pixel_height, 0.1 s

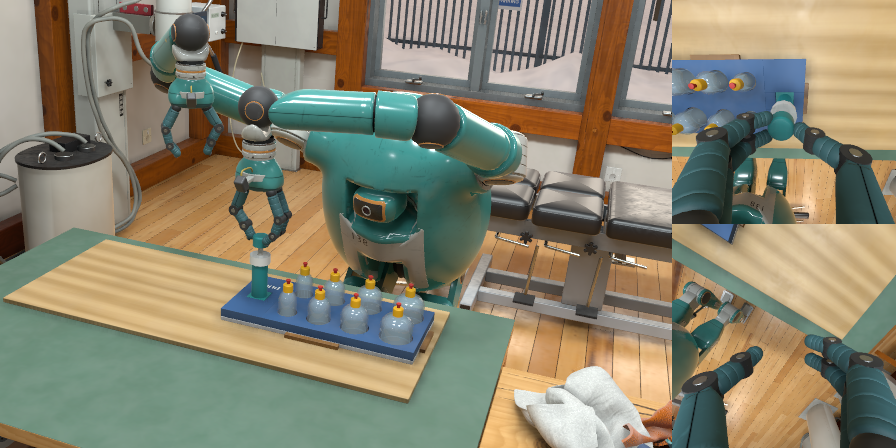R -272 445 1530, 0 100 0, -97 0 -23, 46, tips 0 -32 145, 12 30 146, -12 31 147. L -108 532 1296, 3 100 -1, -92 3 39, 20, tips 0 18 143, 12 -20 146, -12 -20 146. Base. Camera 690, 2 36 93, 100 -6 0

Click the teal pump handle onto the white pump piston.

R191147244500500500501t500500500i500500500m500500500 L259233157500500500503t500502500i500497500m500497500 B500500500
